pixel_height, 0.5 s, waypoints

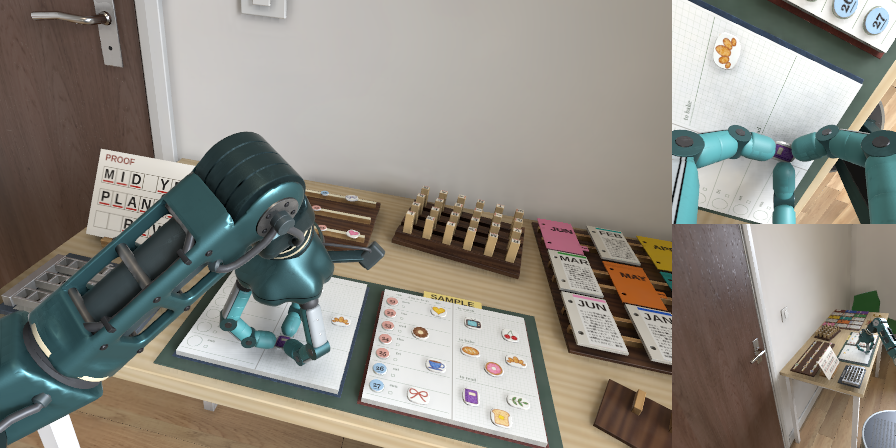R -28 389 374, 0 100 0, -33 0 -95, 16, tips 0 -17 136, 14 8 136, -14 8 137. Base. Camera 410, 4 51 86, 100 -8 0

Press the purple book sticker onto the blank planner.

R281352008501507500485t500502499i498498499m501498499 B500500500
